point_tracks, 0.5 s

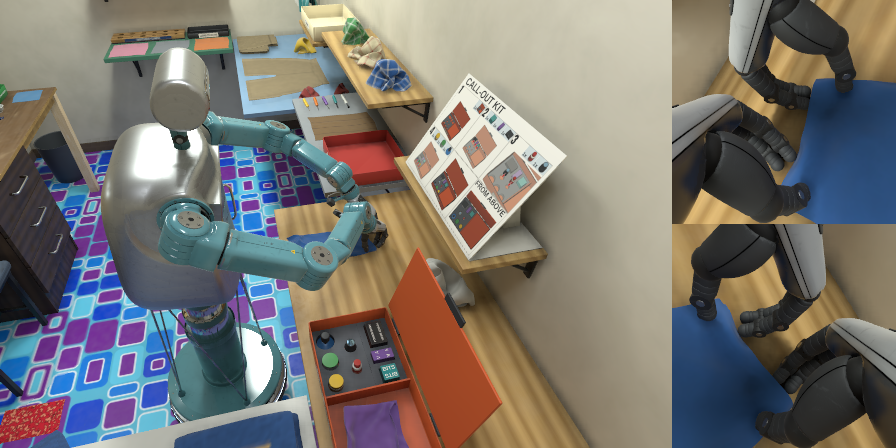R 120 74 1415, -6 78 62, 75 -38 54, 31, tips 15 25 124, 21 71 125, 4 71 125. L 90 18 1478, -9 73 68, -96 -24 14, 25, tips 16 -29 123, 21 -68 125, 4 -69 125. Base. Camera 1012, 0 -75 -66
0: (374.8, 216.8, 1.340)
1: (365.1, 247.9, 1.401)
2: (375.8, 241.8, 1.429)
3: (0.015, 0.025, 0.124)
4: (0.021, 0.071, 0.125)
5: (0.004, 0.071, 0.125)
10: (365.1, 202.0, 1.396)
11: (354.3, 226.5, 1.481)
12: (366.6, 229.6, 1.475)
13: (0.016, -0.029, 0.123)
14: (0.021, -0.068, 0.125)
15: (0.004, -0.069, 0.125)
base: (0.000, 0.000, 0.000)

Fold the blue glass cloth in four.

0: (374.6, 217.8, 1.342)
1: (367.8, 247.2, 1.411)
2: (372.5, 244.5, 1.423)
3: (0.017, 0.043, 0.120)
4: (0.021, 0.058, 0.123)
5: (0.004, 0.063, 0.123)
10: (364.8, 203.4, 1.400)
11: (354.9, 227.9, 1.484)
12: (365.4, 230.6, 1.479)
13: (0.016, -0.034, 0.123)
14: (0.021, -0.063, 0.124)
15: (0.004, -0.066, 0.125)
